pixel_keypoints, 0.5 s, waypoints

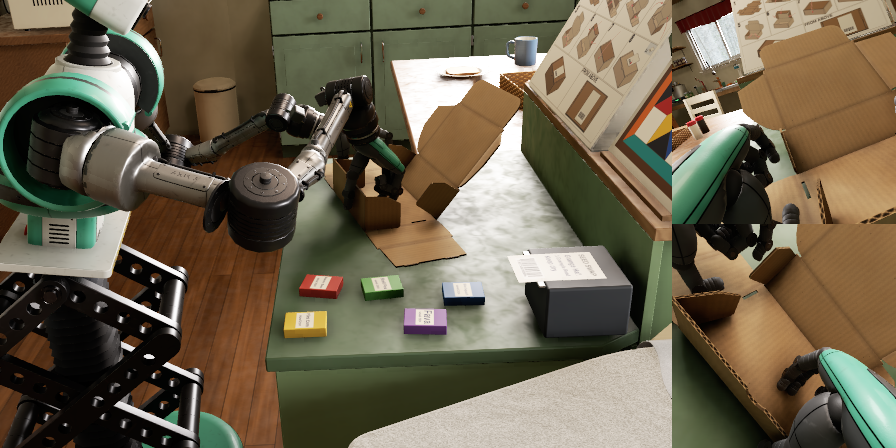R 57 -37 1376, -22 94 26, 82 3 56, 55, tips 16 6 124, 22 75 124, 6 77 124, -10 41 65, -21 40 58. L 80 -114 1530, 52 85 8, -85 53 -4, 30, tips 16 -15 107, 16 -78 108, 6 -43 75, -10 -40 66, -21 -39 60. Base. Camera 567, -5 -91 -42

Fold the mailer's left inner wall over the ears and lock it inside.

R546383505512474502546480505t500504500i501504501m500504501r500500500l500500500 L492295515507382517530363511t499500500i500499500m500500499r500500499l500500500
